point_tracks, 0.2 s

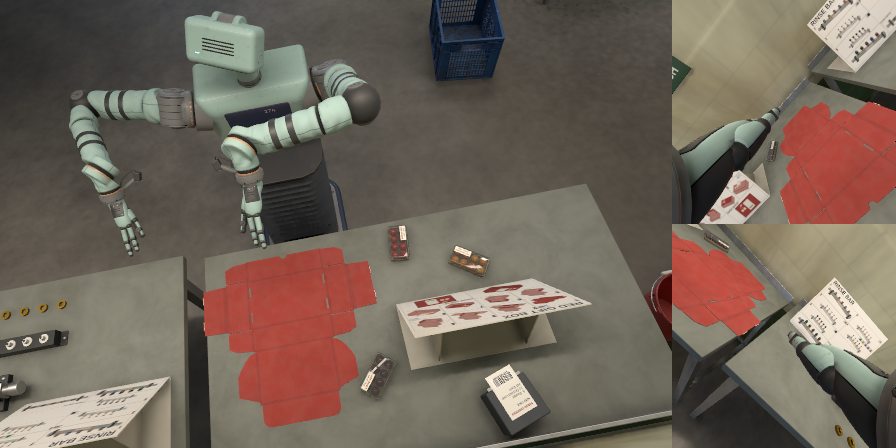R -595 14 1290, 12 42 90, 16 88 -44, 25, tips 46 87 63, 22 119 84, 3 129 85. L -197 -15 1098, 9 43 90, -16 -88 44, 24, tips 47 -87 63, 22 -118 84, 3 -128 86. Base. Camera 2096, -9 -43 -90
0: (114.1, 209.5, 1.182)
1: (137.7, 221.1, 1.300)
2: (137.1, 234.2, 1.280)
3: (0.046, 0.087, 0.063)
4: (0.022, 0.119, 0.084)
5: (0.003, 0.129, 0.085)
10: (245.0, 193.9, 0.990)
11: (257.4, 209.6, 1.108)
12: (258.9, 224.5, 1.088)
13: (0.047, -0.087, 0.063)
14: (0.022, -0.118, 0.084)
15: (0.003, -0.128, 0.086)
base: (0.000, 0.000, 0.000)

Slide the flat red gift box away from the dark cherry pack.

0: (120.4, 214.4, 1.189)
1: (145.3, 224.5, 1.306)
2: (145.0, 237.6, 1.287)
4: (0.023, 0.121, 0.081)
10: (245.0, 194.2, 0.991)
11: (257.5, 209.6, 1.108)
12: (258.9, 224.7, 1.089)
14: (0.023, -0.121, 0.081)
15: (0.003, -0.129, 0.085)
